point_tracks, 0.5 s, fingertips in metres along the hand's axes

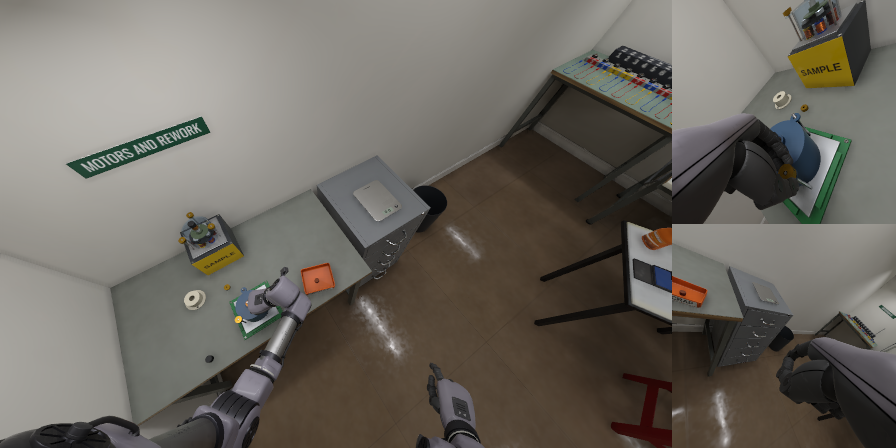R 261 452 632, 0 50 86, 31 -82 48, 0, tips 32 78 94, 26 110 121, 5 41 64, -11 37 59, -27 36 54. L -263 291 887, 0 50 86, 100 -4 1, 17, tips 16 -30 124, 22 -62 125, 5 -63 125, -11 -41 62, -27 -38 56. Base. Camera 1018, 0 -50 -87
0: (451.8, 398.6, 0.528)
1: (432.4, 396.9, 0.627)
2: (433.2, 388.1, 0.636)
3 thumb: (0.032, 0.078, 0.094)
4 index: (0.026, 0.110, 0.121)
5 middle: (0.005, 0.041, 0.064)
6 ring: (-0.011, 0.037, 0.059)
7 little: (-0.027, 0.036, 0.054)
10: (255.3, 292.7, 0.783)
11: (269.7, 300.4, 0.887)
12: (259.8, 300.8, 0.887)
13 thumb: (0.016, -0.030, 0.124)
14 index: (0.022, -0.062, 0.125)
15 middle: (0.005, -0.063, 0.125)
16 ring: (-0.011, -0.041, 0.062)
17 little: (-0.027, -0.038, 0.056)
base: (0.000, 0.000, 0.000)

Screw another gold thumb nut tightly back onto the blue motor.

0: (451.7, 398.5, 0.528)
1: (432.3, 396.7, 0.627)
2: (433.1, 388.0, 0.636)
4 index: (0.027, 0.110, 0.121)
5 middle: (0.005, 0.040, 0.064)
6 ring: (-0.011, 0.038, 0.058)
10: (255.6, 293.2, 0.783)
11: (266.1, 303.5, 0.882)
12: (263.9, 298.4, 0.891)
13 thumb: (0.016, -0.046, 0.119)
14 index: (0.021, -0.053, 0.122)
15 middle: (0.005, -0.054, 0.122)
16 ring: (-0.011, -0.041, 0.058)
17 little: (-0.027, -0.038, 0.053)
